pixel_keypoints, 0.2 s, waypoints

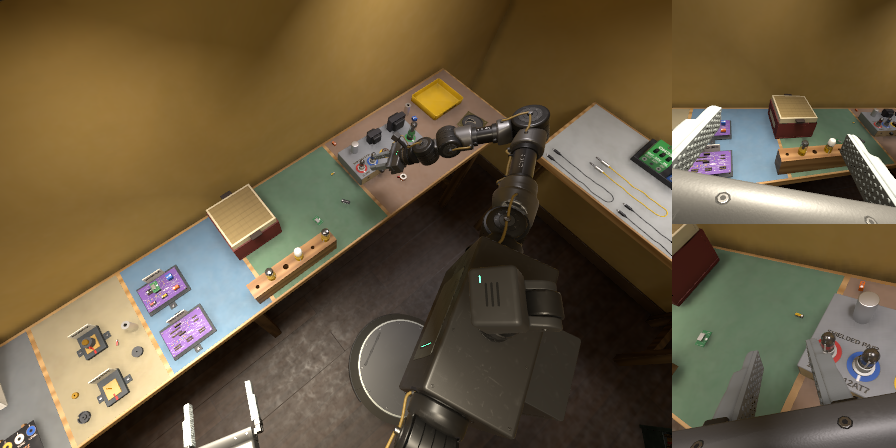R 149 -233 1301, -75 6 65, 28 -87 40, 41. L -232 349 683, -34 -72 61, 94 -30 17, 110. Base. Camera 1279, 1 -42 -91

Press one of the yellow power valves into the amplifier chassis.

R557413486527431486531412486 L392859500
